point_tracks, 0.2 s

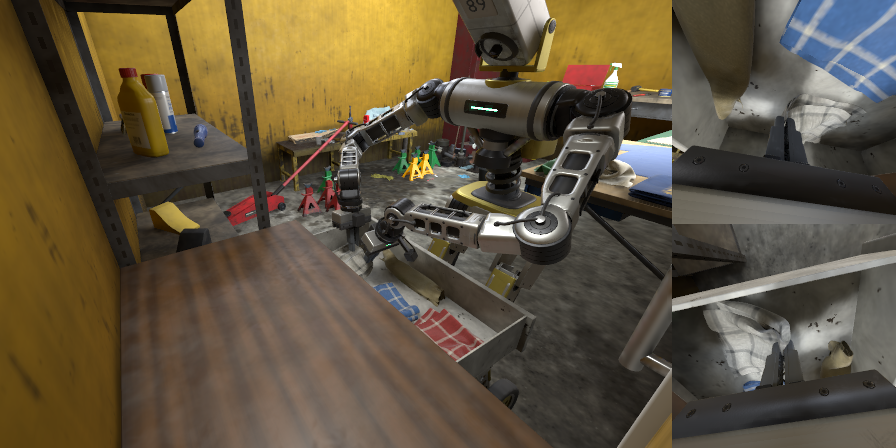R 54 69 974, 8 94 34, 84 -25 48, 4. L 96 96 917, -28 58 76, -84 25 -49, 3. Base. Camera 1269, -2 -89 -46
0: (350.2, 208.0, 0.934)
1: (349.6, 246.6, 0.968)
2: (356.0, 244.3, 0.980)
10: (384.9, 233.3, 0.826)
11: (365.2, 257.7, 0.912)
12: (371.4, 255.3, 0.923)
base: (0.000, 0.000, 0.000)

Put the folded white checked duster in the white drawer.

0: (352.4, 211.7, 0.945)
1: (352.5, 249.4, 0.981)
2: (357.7, 247.5, 0.991)
10: (386.9, 237.4, 0.837)
11: (367.3, 261.1, 0.923)
12: (373.9, 258.5, 0.935)
